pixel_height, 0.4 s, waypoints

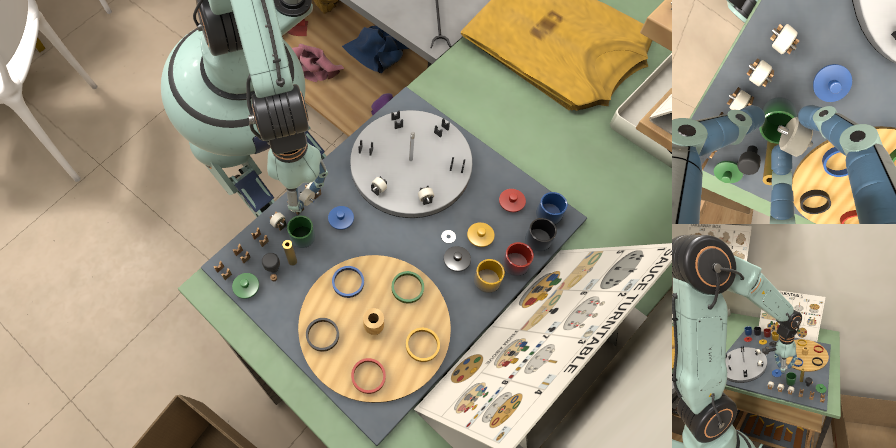R -134 1040 590, 1 100 2, 79 0 -61, 32, tips 0 -26 147, 19 11 152, -22 10 149. Base. Camera 1171, -6 89 45, 100 7 0

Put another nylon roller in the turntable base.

R360171130499482500485i495500499m504500499 B500500500
